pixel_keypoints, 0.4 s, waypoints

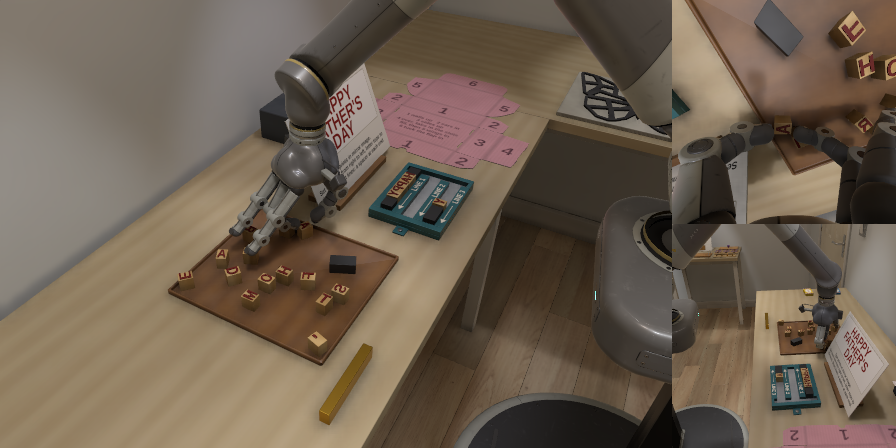R -56 -2 1055, -5 80 60, -83 29 -47, 23, tips 0 -25 158, 30 123 159, 0 22 160, -30 122 159. Camera 697, 0 -78 -63

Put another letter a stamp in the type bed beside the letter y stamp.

R470418504476498501461505506t500505500i500502498m500495500r500502498
